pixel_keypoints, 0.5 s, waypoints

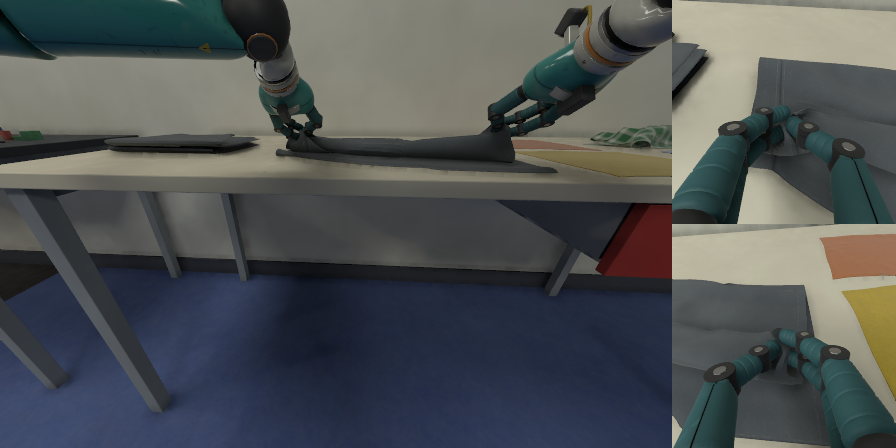R 296 -172 390, 5 11 99, 100 4 -6, 0, tips 0 -11 146, 12 3 148, -12 4 147. L -77 -202 486, 5 11 99, 100 4 -5, 0, tips 0 10 144, 12 -2 147, -12 -3 146. Base. Head 0 26. Camera 882, 0 -90 -44

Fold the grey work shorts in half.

R741289483664366488676366488t500515494i500486494m500491496 L447309492t500488495i500513494m500509495 B500500500
